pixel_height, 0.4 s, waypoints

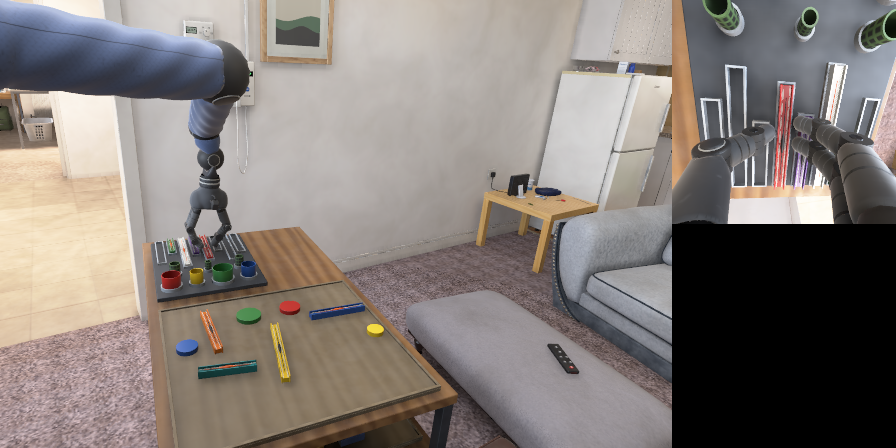R -375 560 1277, -8 100 -3, -91 -9 -41, 22, tips 0 -23 177, 15 22 178, -15 22 179. Base. Camera 616, 2 35 94, 100 -5 0

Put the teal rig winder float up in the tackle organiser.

R206237080501489500508t500496500i500504500m500504500 B500500500
